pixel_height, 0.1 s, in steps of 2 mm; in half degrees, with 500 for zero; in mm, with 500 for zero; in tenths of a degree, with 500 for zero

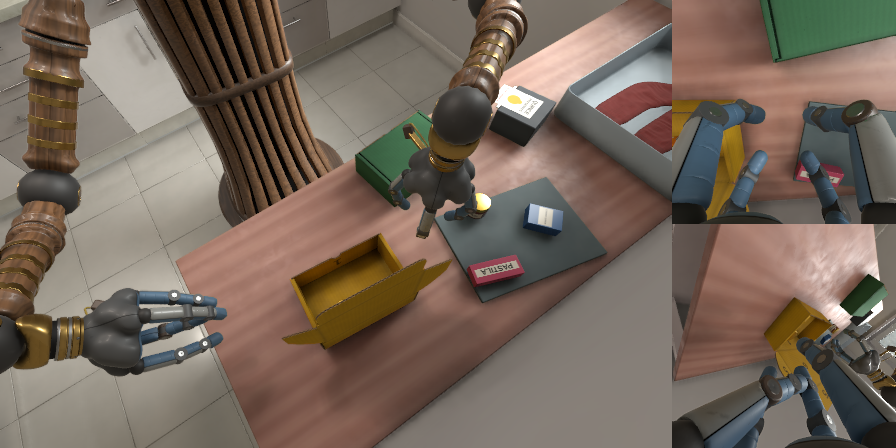R -288 620 132, 70 67 24, 63 -74 21, 0, tips 0 27 160, 32 5 190, -1 35 190, -32 4 189. L 148 671 377, -2 100 2, 31 -2 95, 74, tips 0 46 179, 46 0 179, 0 -47 179, -47 0 179. Base. Camera 1575, -7 89 46, 100 8 0

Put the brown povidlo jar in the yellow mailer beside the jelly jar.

R203322478500500500500t500501499i500500500m500502501r499500500 L445201453503500501501t500500500i500500500m500501500r501500500
